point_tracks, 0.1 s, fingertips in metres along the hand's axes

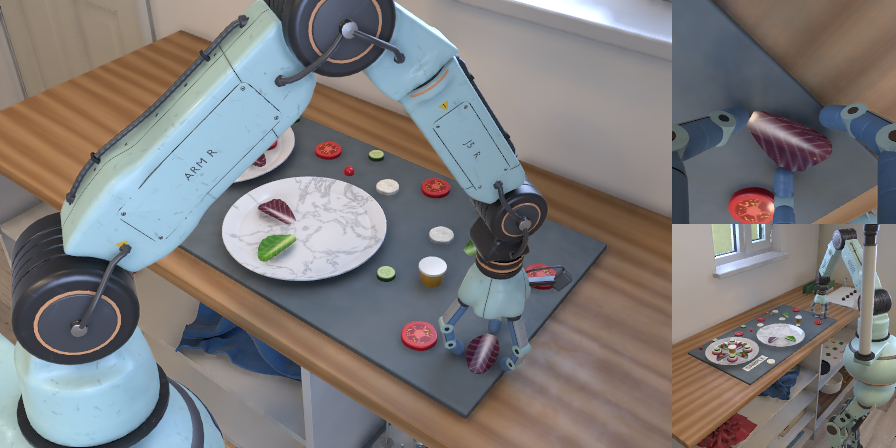R 212 168 1069, 2 78 63, -44 57 -69, 63, tips 0 -39 147, 34 20 146, -34 20 146. Base. Camera 829, -2 -78 -63
0: (494.8, 280.2, 0.994)
1: (494.0, 322.8, 1.098)
2: (476.5, 362.9, 1.040)
3 thumb: (0.000, -0.039, 0.147)
4 index: (0.034, 0.020, 0.146)
5 middle: (-0.034, 0.020, 0.146)
base: (0.000, 0.000, 0.000)

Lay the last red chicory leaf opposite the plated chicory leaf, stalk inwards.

0: (494.8, 279.8, 0.993)
1: (493.5, 323.5, 1.095)
2: (477.1, 361.3, 1.041)
3 thumb: (0.000, -0.034, 0.147)
4 index: (0.030, 0.018, 0.146)
5 middle: (-0.031, 0.018, 0.147)
